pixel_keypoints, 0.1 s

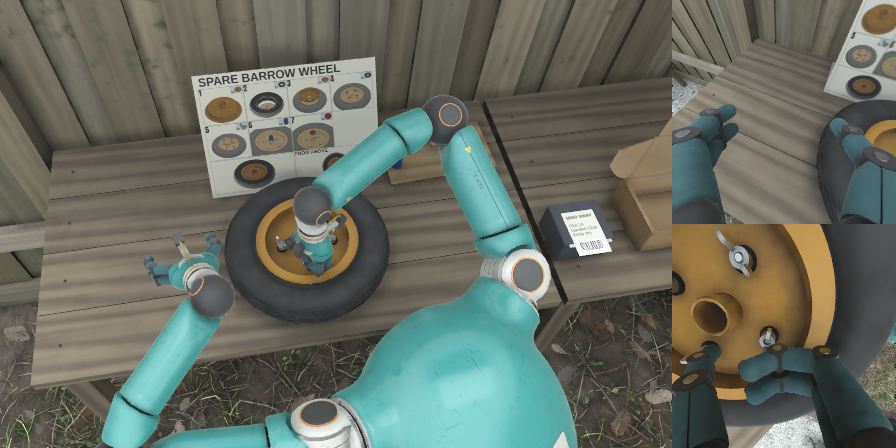R -47 94 1322, -2 54 84, 69 61 -38, 40, tips 0 -79 142, 12 -21 97, -12 -22 98. L -303 56 1208, -43 -27 86, 85 -42 30, 105, tips 0 62 145, 12 -60 147, -12 -60 147. Base. Camera 1246, 1 -55 -84

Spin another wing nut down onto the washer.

R465527495459559494476583496t500502501i500500500m500500500 L360571500t500500500i500499500m500500500 B500500500
